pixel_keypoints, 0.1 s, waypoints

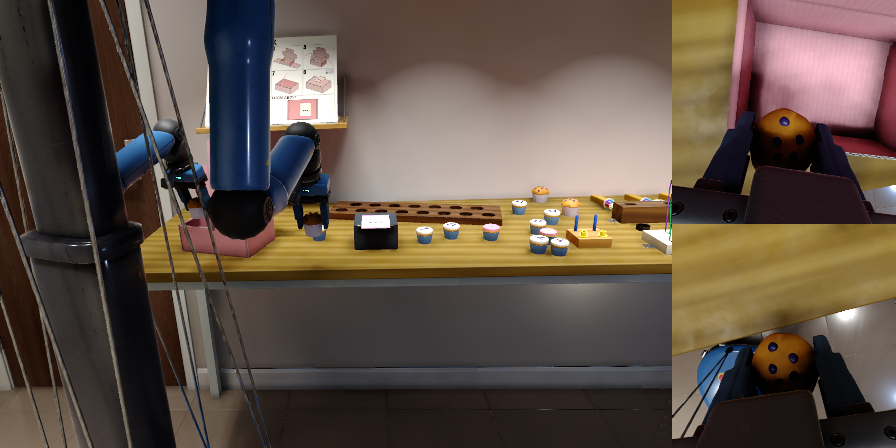R -55 -5 1177, 9 79 61, 99 0 -14, 51. L -384 -51 1361, 17 79 59, 92 8 -38, 51. Base. Camera 493, -4 -95 -31

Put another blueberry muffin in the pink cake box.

R470434500464496499490497500 L351419513376474513358472512 B500501500
